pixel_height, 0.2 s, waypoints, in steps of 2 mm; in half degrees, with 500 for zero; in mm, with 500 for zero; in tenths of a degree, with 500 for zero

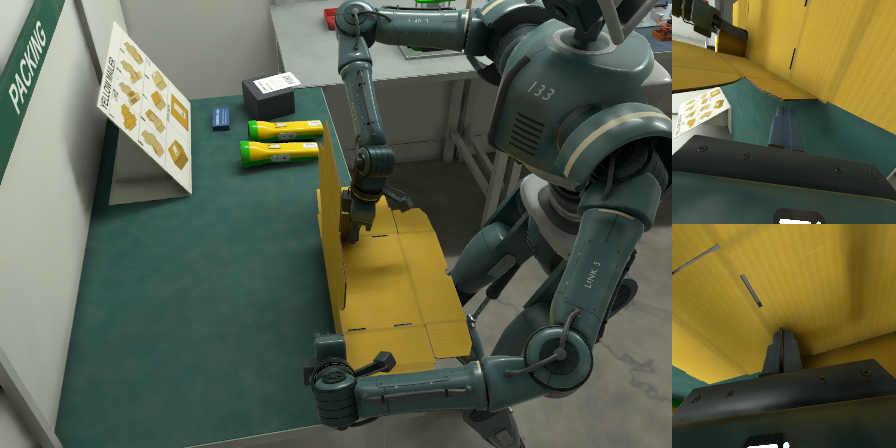R 28 920 968, -22 98 1, -4 0 -100, 2. L -20 880 640, -9 56 82, 7 83 -56, 0. Base. Camera 1737, 0 67 74, 100 1 0

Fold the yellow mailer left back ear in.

R352241400500501498498 L345344428498499508501
